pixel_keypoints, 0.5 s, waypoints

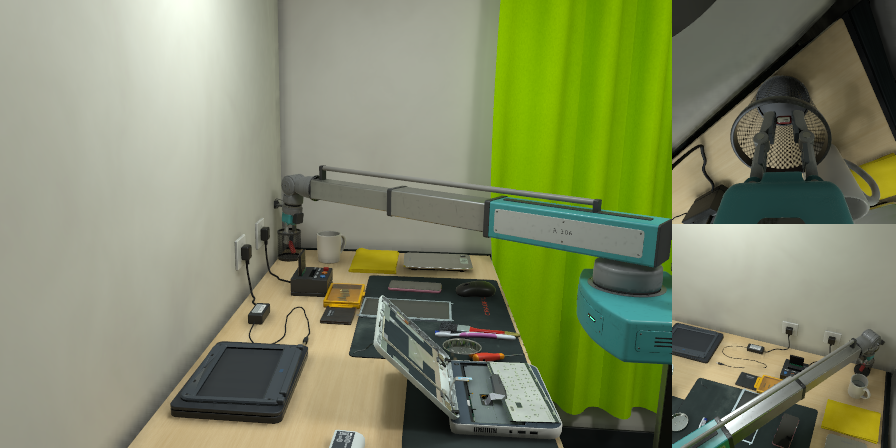R -159 54 2176, -11 94 32, 68 -16 72, 17. Camera 602, 0 -97 -22

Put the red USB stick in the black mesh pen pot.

R456478501448529500458527503
